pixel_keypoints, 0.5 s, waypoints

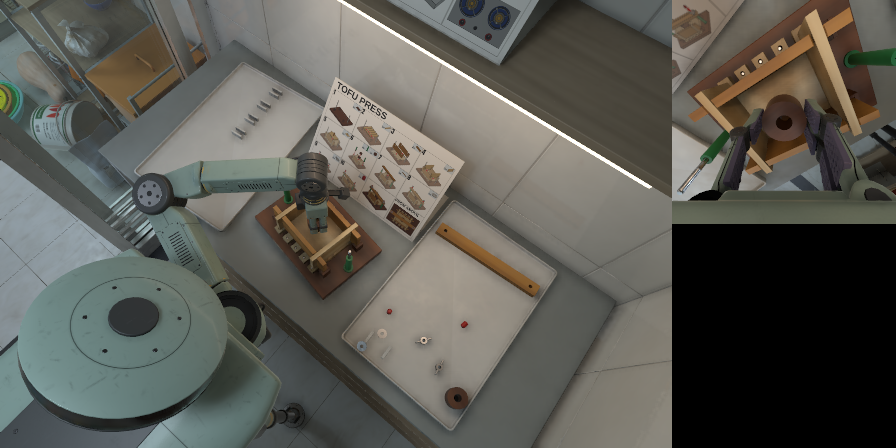R -51 -15 1180, 0 39 92, 15 91 -38, 50. Base. Camera 1212, 1 -39 -92

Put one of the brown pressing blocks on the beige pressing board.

R479470527479483523482512526 B500500500
